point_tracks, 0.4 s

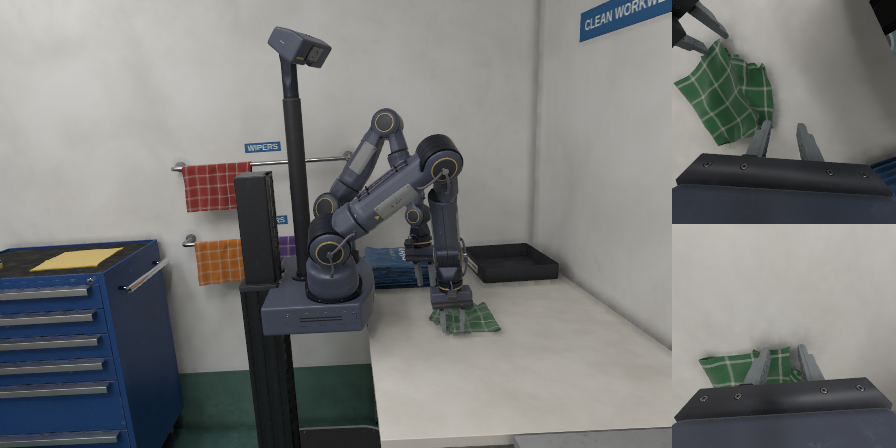R 337 298 1287, 13 95 28, -99 10 11, 39. L 296 191 1463, 14 99 8, -74 5 67, 36. Base. Camera 1420, -7 -97 -22
0: (449.5, 288.4, 1.253)
1: (462.3, 325.5, 1.283)
2: (441.5, 327.1, 1.290)
10: (421.0, 245.2, 1.453)
11: (418.1, 281.0, 1.481)
12: (433.1, 281.6, 1.444)
base: (0.000, 0.000, 0.000)

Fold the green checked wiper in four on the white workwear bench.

0: (449.3, 289.5, 1.254)
1: (462.3, 326.5, 1.284)
2: (441.5, 328.1, 1.291)
10: (421.0, 245.2, 1.454)
11: (418.1, 280.9, 1.481)
12: (433.1, 281.5, 1.444)
